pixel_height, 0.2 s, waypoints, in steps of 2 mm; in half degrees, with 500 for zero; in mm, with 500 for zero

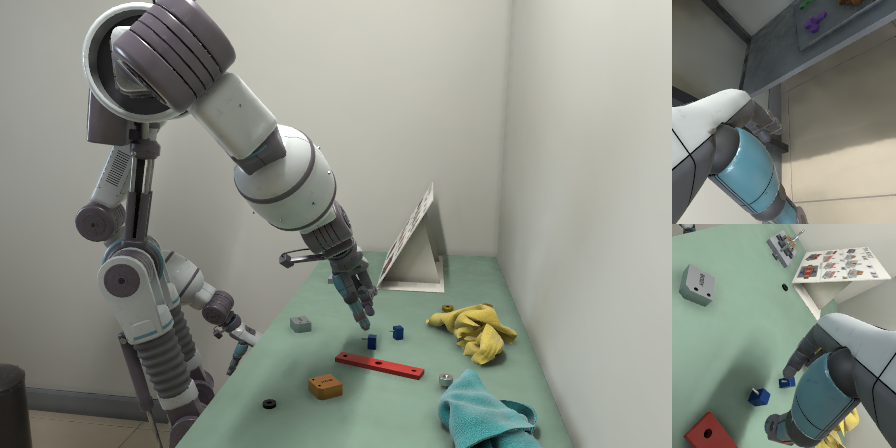R 65 421 1137, 37 93 -5, 20 -2 98, 34, tips 21 21 153, 22 95 155, 9 55 93. L -273 836 1729, -9 99 14, -98 -6 -19, 119, tips 22 14 152, 30 -130 154, 6 -130 154. Camera 1281, 0 20 98, 100 0 0

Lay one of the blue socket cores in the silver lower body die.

R365318425500499500501t500500500i500500500m500499499 L251369222500500500500t500500500
